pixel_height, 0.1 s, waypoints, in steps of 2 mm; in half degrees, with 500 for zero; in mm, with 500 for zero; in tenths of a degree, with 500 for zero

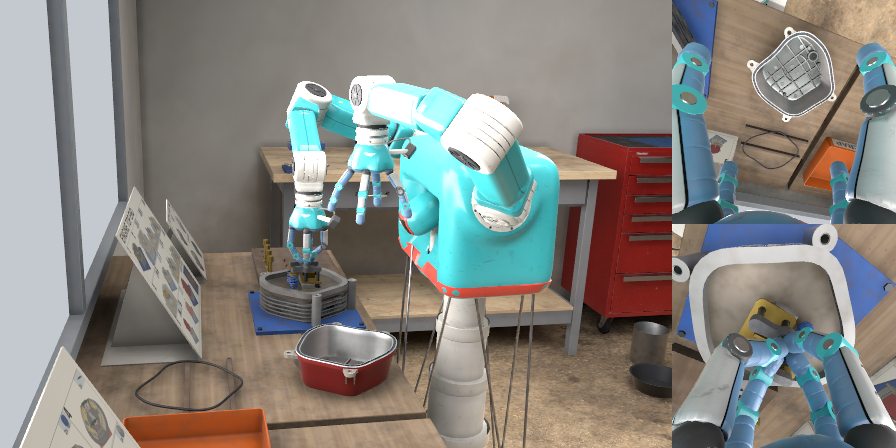R -50 511 1563, 0 100 -1, -100 0 5, 3, tips 0 -4 119, 9 0 122, 0 12 122, -10 0 122. L 73 330 1321, 1 100 0, 96 -1 -26, 126, tips 0 73 123, 73 0 123, 0 -73 123, -73 0 123. Base. Camera 1469, 1 26 96, 100 -3 0

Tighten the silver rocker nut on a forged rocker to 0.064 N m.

R306258479500497500497t500517487i469500473m500467472r531502474 L368208570500498500500 B500500500
